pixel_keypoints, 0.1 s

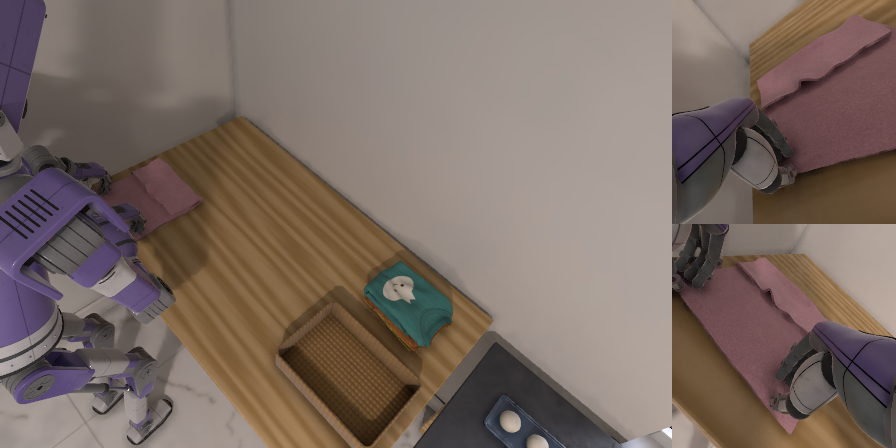R -626 20 1289, -13 62 78, 50 -64 59, 17, tips 15 30 124, 21 62 125, 4 62 125, -12 61 122. L -750 -99 1364, -13 62 78, -61 57 -56, 12, tips 15 -36 122, 21 -61 124, 4 -64 124, -12 -62 122. Base. Camera 1888, 13 -62 -77

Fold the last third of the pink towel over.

R284470503288516501300501505t500500501i500501500m500501501r500499500 L255412502263455504269449500t503473488i499517494m500509497r500503500 B500500500
